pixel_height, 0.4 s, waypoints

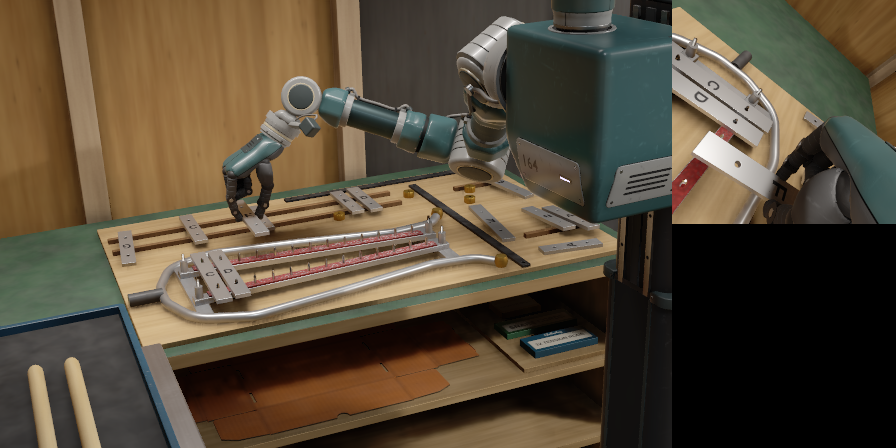R -183 606 1614, -5 100 -1, -94 -5 -34, 10, tips 15 29 125, 15 63 126, 7 45 63, -10 42 56, -22 42 51. Base. Camera 692, -2 37 93, 100 5 0

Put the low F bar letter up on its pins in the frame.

R258232084500500499490t501516495i502485495m500499501r500499501l501500500 B500500500
